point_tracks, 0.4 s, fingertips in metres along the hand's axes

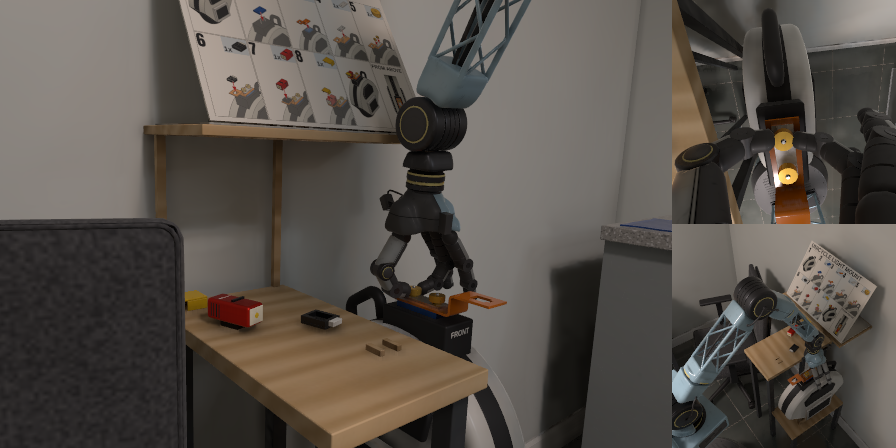R 129 116 854, -6 97 25, 87 -7 49, 17, tips 0 -22 156, 30 101 174, 0 19 160, -30 99 174. Base. Camera 1059, 3 -99 -15
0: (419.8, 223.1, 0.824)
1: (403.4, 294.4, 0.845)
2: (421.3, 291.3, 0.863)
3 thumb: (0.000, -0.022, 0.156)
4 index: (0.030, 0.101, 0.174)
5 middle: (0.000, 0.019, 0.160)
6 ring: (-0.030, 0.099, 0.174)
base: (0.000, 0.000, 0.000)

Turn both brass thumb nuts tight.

0: (415.4, 223.5, 0.823)
1: (406.2, 293.4, 0.854)
2: (418.9, 293.6, 0.852)
3 thumb: (0.000, -0.008, 0.149)
4 index: (0.030, 0.097, 0.176)
5 middle: (0.000, -0.006, 0.145)
6 ring: (-0.030, 0.094, 0.176)
